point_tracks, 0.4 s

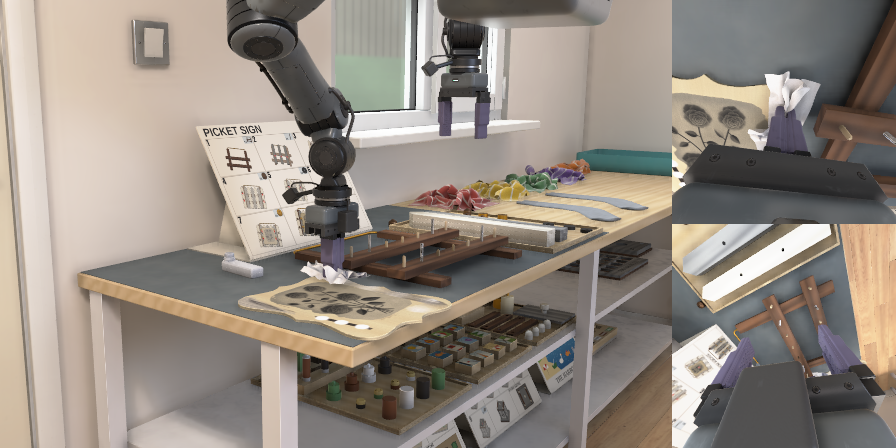R 270 -197 1594, 0 98 19, 59 15 -79, 94. L -6 85 1350, 0 98 18, 65 -14 75, 3. Base. Camera 354, 0 -98 -19
0: (463.3, 73.3, 1.572)
1: (442.8, 129.4, 1.639)
2: (481.5, 132.1, 1.549)
10: (331.4, 204.5, 1.328)
11: (335.6, 269.0, 1.358)
12: (327.4, 271.3, 1.341)
base: (0.000, 0.000, 0.000)

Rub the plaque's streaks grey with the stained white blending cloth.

0: (463.3, 73.4, 1.572)
1: (442.8, 129.5, 1.639)
2: (481.4, 132.2, 1.549)
10: (330.7, 179.9, 1.313)
11: (335.2, 245.5, 1.344)
12: (326.3, 247.7, 1.326)
